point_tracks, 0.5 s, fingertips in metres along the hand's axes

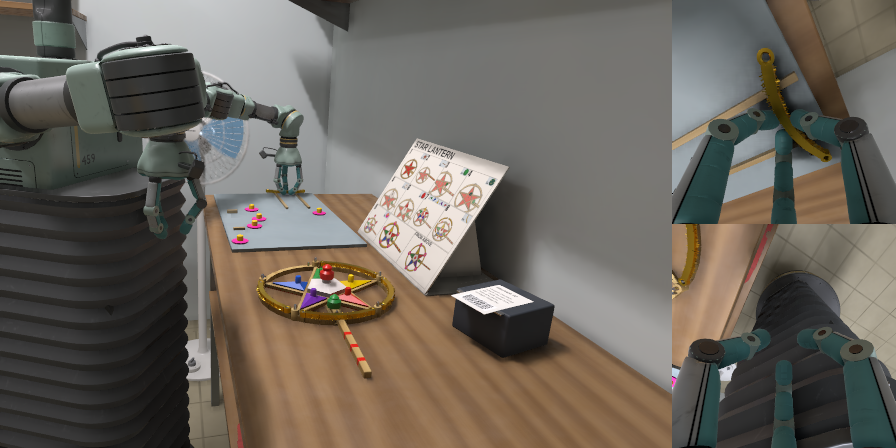R -287 4 883, -6 96 28, -96 2 -29, 31, tips 0 -24 147, 20 12 146, -21 12 146. L -167 -114 1743, -6 96 28, -29 -29 91, 12, tips 0 16 146, 11 -7 146, -11 -7 146. Base. Camera 418, 6 -96 -28
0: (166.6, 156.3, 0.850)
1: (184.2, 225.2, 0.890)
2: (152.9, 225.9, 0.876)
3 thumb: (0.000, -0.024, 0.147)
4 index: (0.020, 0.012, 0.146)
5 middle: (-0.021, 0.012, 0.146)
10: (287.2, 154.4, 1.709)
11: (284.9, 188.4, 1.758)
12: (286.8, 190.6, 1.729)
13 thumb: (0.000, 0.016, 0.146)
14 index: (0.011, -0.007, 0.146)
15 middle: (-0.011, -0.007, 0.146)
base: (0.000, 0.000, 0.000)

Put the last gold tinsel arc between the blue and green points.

0: (166.6, 156.3, 0.850)
1: (184.3, 225.2, 0.890)
2: (152.9, 225.9, 0.876)
5 middle: (-0.020, 0.012, 0.146)
10: (287.3, 151.2, 1.706)
11: (285.4, 185.8, 1.749)
12: (286.6, 187.1, 1.731)
13 thumb: (0.000, 0.004, 0.141)
14 index: (0.001, 0.000, 0.140)
15 middle: (0.000, 0.000, 0.140)
